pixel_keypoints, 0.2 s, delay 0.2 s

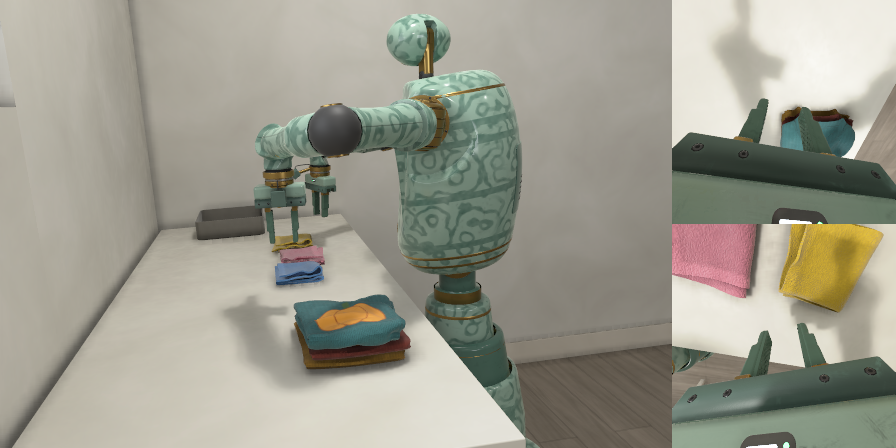R -50 -39 1863, 1 97 26, -59 -20 78, 35. L -118 30 1300, 6 97 22, 100 -6 -2, 41. Base. Camera 1282, -6 -97 -22

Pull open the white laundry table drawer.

R496424538501479543491475534 L443440500 B500500500
